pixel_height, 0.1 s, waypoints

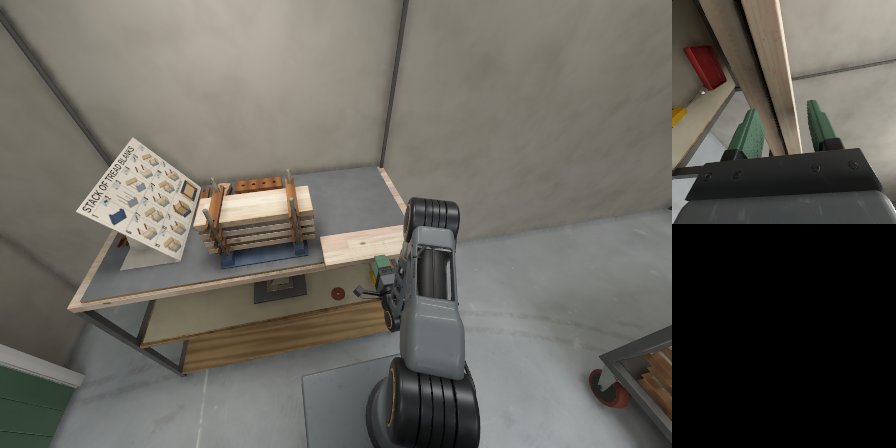R 146 704 495, -20 0 98, 0 -100 0, 54. Base. Head -12 46. Camera 727, 0 72 70, 100 0 0

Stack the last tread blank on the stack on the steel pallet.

R376260023499500501500 B499500500
